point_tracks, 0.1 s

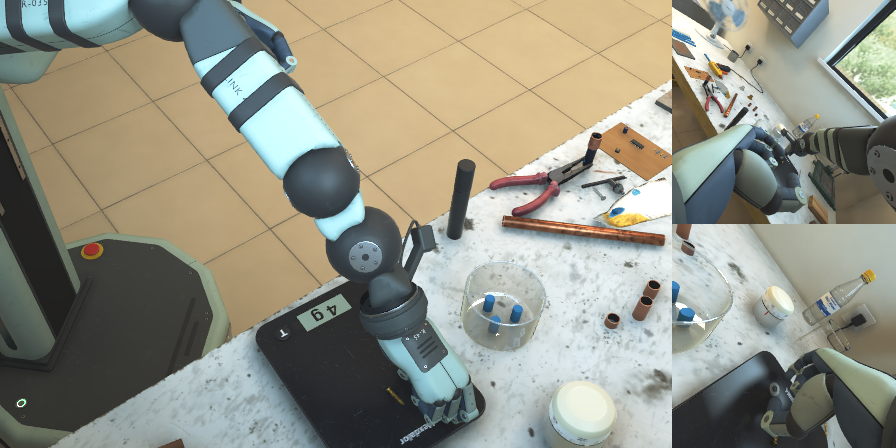R 100 183 786, 0 67 74, 67 55 -50, 16, tips 14 19 91, 14 59 91, 5 36 63, -8 34 56. L -94 -158 801, -7 75 -66, -96 -22 -15, 16, tips 14 -20 91, 14 -59 92, 5 -37 62, -9 -34 55. Camera 733, 0 -67 -75
0: (443.8, 335.6, 0.697)
1: (419.4, 388.8, 0.795)
2: (444.6, 411.9, 0.777)
3: (0.014, 0.019, 0.091)
4: (0.014, 0.059, 0.091)
5: (0.005, 0.036, 0.063)
6: (-0.008, 0.034, 0.056)
10: (260.9, 9.3, 0.880)
11: (228.9, 69.2, 0.799)
12: (262.2, 77.8, 0.804)
13: (0.014, -0.020, 0.091)
14: (0.014, -0.059, 0.092)
15: (0.005, -0.037, 0.062)
16: (-0.009, -0.034, 0.055)

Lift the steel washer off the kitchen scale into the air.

0: (442.4, 340.5, 0.703)
1: (418.5, 392.8, 0.801)
2: (443.5, 415.9, 0.783)
10: (260.7, 9.3, 0.880)
11: (228.6, 69.1, 0.799)
12: (262.1, 77.8, 0.804)
13: (0.014, -0.019, 0.091)
14: (0.014, -0.060, 0.091)
15: (0.005, -0.037, 0.063)
